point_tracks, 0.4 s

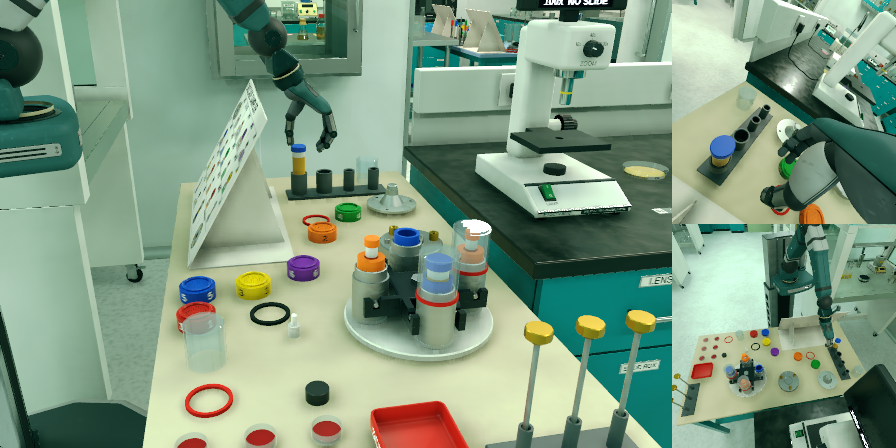R -65 -177 1273, -20 86 48, 97 11 21, 47, tips 15 15 125, 22 78 125, 4 78 126. Base. Camera 485, 0 -92 -39
0: (315.3, 86.5, 1.215)
1: (289.4, 138.3, 1.266)
2: (320.2, 142.7, 1.280)
3: (0.015, 0.015, 0.125)
4: (0.022, 0.078, 0.125)
5: (0.004, 0.078, 0.126)
base: (0.000, 0.000, 0.000)

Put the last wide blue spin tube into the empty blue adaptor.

0: (309.5, 81.4, 1.291)
1: (283.1, 129.9, 1.337)
2: (311.7, 134.5, 1.358)
4: (0.021, 0.078, 0.125)
